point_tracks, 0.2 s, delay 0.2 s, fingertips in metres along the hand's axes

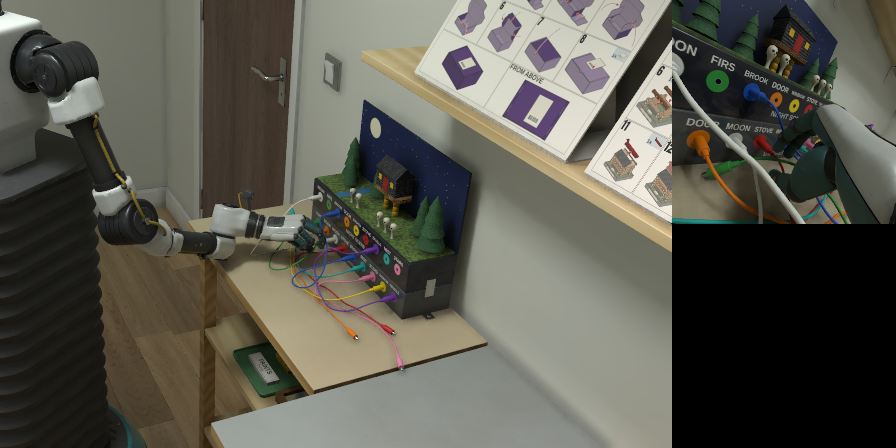R -52 51 2056, 65 59 47, 75 -41 -52, 20, tips 15 29 124, 23 64 126, 6 65 125, -10 40 66, -21 39 60. Base. Camera 1067, 8 -88 -47
0: (280.0, 214.5, 1.999)
1: (307.6, 247.2, 2.066)
2: (319.7, 240.6, 2.045)
3 thumb: (0.015, 0.029, 0.124)
4 index: (0.023, 0.064, 0.126)
5 middle: (0.006, 0.065, 0.125)
6 ring: (-0.010, 0.040, 0.066)
7 little: (-0.021, 0.039, 0.060)
base: (0.000, 0.000, 0.000)

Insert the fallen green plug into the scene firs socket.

0: (280.4, 214.9, 2.000)
1: (310.3, 246.2, 2.063)
2: (317.5, 242.3, 2.051)
3 thumb: (0.015, 0.038, 0.124)
4 index: (0.023, 0.056, 0.126)
5 middle: (0.006, 0.056, 0.125)
